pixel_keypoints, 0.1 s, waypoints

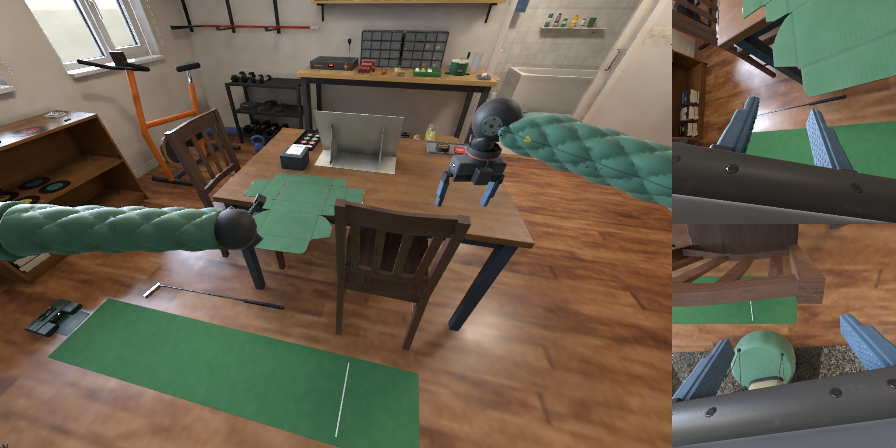R 334 -61 653, 0 75 66, 100 0 0, 110. L -264 14 714, -26 1 97, 66 74 16, 50. Base. Head 0 40. Camera 637, 0 -75 -66

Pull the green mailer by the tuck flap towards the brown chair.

R641402499600465500648464500 L408544540420536536409510527 B500500500 E499500
